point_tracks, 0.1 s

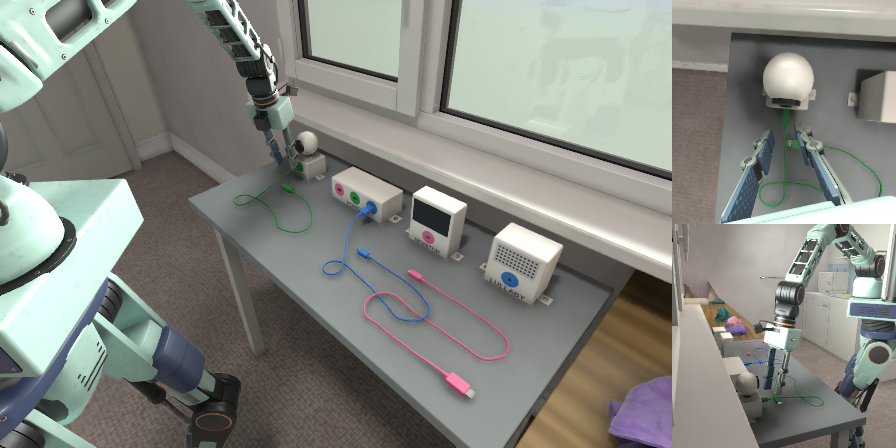R -140 -178 1061, 15 65 74, 89 24 -39, 36. Base. Camera 578, -5 -79 -61
0: (272.8, 121.4, 0.972)
1: (275.9, 156.5, 1.072)
2: (292.9, 160.2, 1.050)
base: (0.000, 0.000, 0.000)

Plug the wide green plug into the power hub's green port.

0: (272.2, 120.4, 0.962)
1: (273.2, 156.6, 1.060)
2: (292.0, 158.6, 1.045)
